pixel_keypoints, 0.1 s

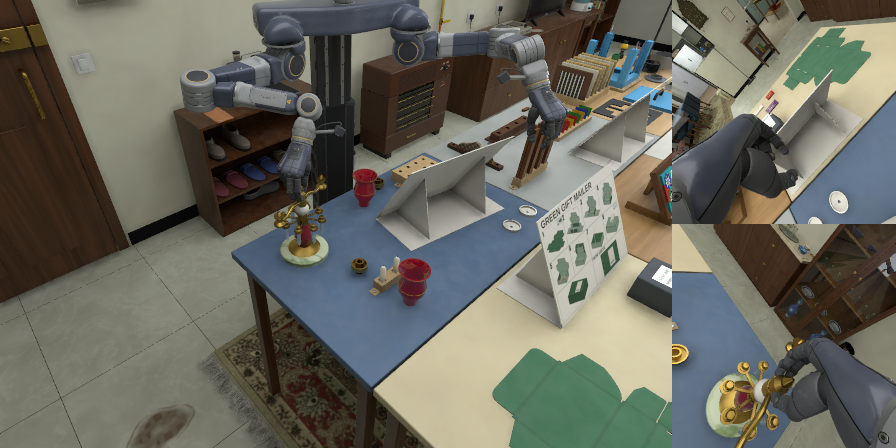R -100 -86 1223, 2 78 62, -40 58 -71, 18, tips 15 30 124, 24 63 125, 7 62 125, -10 43 56, -22 42 51. L 549 -224 1180, 5 77 63, -46 -55 70, 12, tips 15 -28 124, 15 -66 125, 6 -43 74, -10 -40 66, -21 -39 60. Base. Camera 917, 0 -78 -63

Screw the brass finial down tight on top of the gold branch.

R462398500467451494461456507t504524491i498489497m499488495r500499500l500500500 L711313500694371503705380498t501501500i501500500m500500500r500500499l499500500 B500500500
